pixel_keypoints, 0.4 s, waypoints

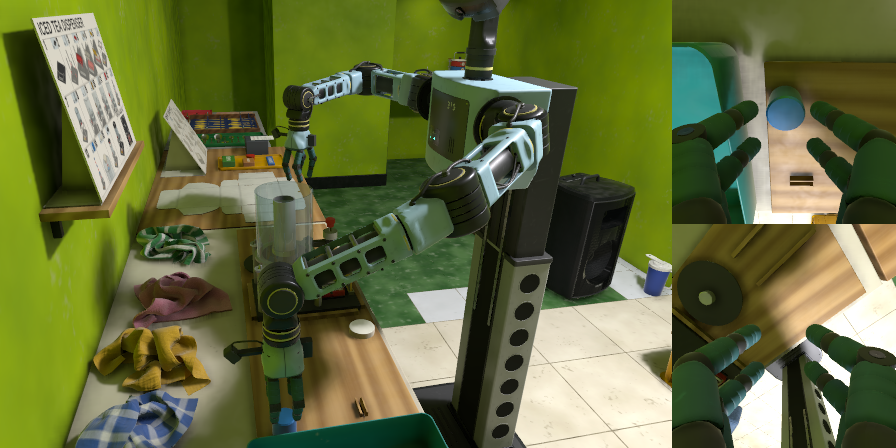R -108 -147 1484, -2 92 40, 46 -35 82, 36, tips 19 -26 132, 19 26 131, -19 26 131, -19 -26 131. L -89 301 852, -2 91 40, -22 -40 89, 42, tips 19 29 131, 19 -29 131, -19 -29 131, -19 29 131. Base. Camera 1484, 2 -92 -40

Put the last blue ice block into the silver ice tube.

R462365500459427503467422498t500500500i500500500m500500500r500500500 L446699520446765515450801521t500500500i500500500m500500500r500500500 B500500500
